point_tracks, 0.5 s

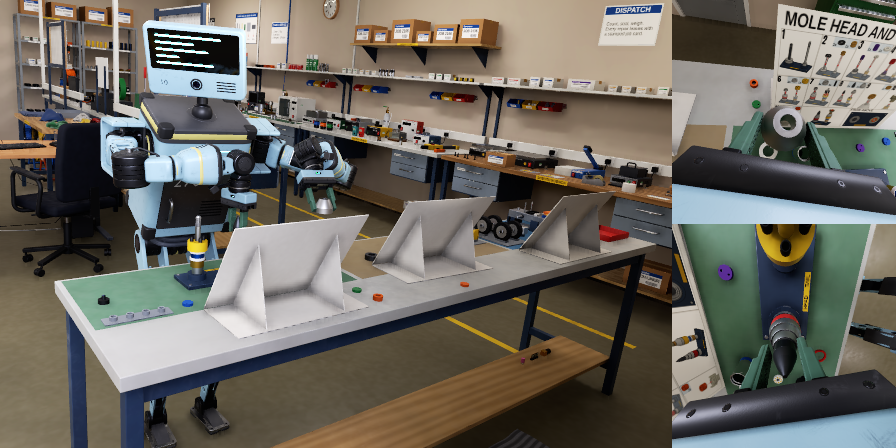R -303 16 1694, -8 97 25, -78 -22 59, 36. L -38 -53 1691, 25 89 -39, -88 4 -47, 57. Base. Camera 1438, 9 -96 -25
0: (238.0, 190.0, 1.664)
1: (242.7, 230.3, 1.677)
2: (230.4, 226.2, 1.710)
10: (313.5, 172.6, 1.737)
11: (311.1, 206.2, 1.673)
12: (333.6, 205.6, 1.709)
base: (0.000, 0.000, 0.000)

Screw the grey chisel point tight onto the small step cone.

0: (237.6, 190.1, 1.664)
1: (245.4, 229.0, 1.695)
2: (227.3, 227.7, 1.693)
10: (313.4, 172.3, 1.738)
11: (312.5, 205.8, 1.675)
12: (332.2, 205.3, 1.707)
